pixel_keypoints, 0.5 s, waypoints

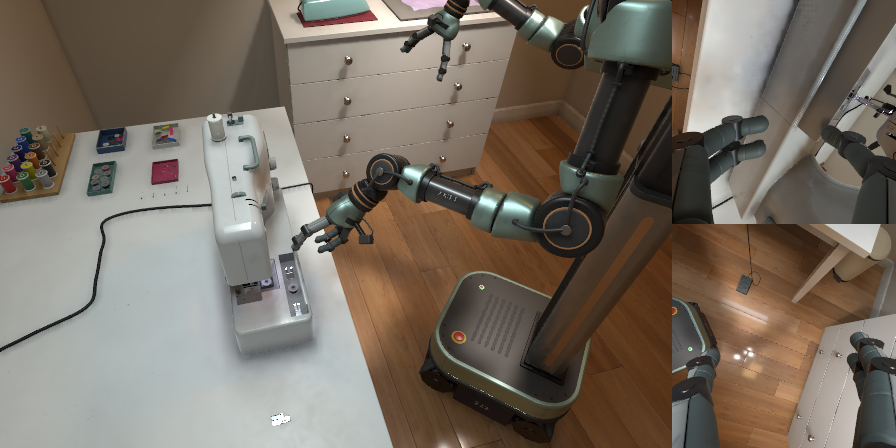R 259 -482 1316, -43 68 59, -61 -70 37, 126, tips 0 -75 146, 12 74 147, -12 74 147. L -52 47 941, -65 62 43, -59 -6 -80, 52, tips 0 46 142, 12 -22 135, -12 -24 130. Camera 1540, 0 -70 -71

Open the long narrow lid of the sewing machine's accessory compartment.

R608200500 L518476498472530504490530495t500489503i500489498m500494507
